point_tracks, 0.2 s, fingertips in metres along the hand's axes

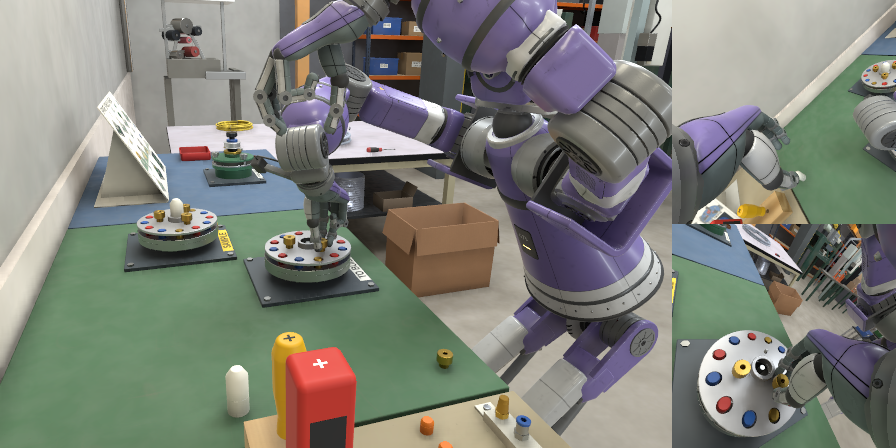R -25 31 941, -2 94 35, 42 -31 86, 17, tips 15 29 125, 24 61 126, 7 60 126, -10 40 66. L -37 -122 608, -2 94 34, 99 -2 10, 44, tips 15 -17 124, 24 -77 126, 6 -76 125, -10 -40 66. Base. Camera 436, 2 -94 -34
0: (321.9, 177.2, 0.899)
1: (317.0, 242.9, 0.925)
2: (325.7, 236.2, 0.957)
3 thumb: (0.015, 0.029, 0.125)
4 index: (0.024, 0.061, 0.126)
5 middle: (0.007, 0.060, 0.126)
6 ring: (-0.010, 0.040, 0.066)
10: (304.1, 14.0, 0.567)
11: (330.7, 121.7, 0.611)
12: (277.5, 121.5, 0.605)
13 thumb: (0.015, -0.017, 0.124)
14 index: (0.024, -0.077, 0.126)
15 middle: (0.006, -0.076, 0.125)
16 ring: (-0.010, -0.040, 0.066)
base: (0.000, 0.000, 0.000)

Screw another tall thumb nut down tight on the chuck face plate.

0: (321.4, 177.9, 0.899)
1: (318.1, 241.9, 0.933)
2: (323.7, 238.5, 0.949)
3 thumb: (0.017, 0.048, 0.118)
4 index: (0.022, 0.052, 0.122)
5 middle: (0.006, 0.052, 0.122)
6 ring: (-0.010, 0.040, 0.064)
10: (303.8, 14.2, 0.567)
11: (330.5, 121.8, 0.611)
12: (277.2, 121.6, 0.604)
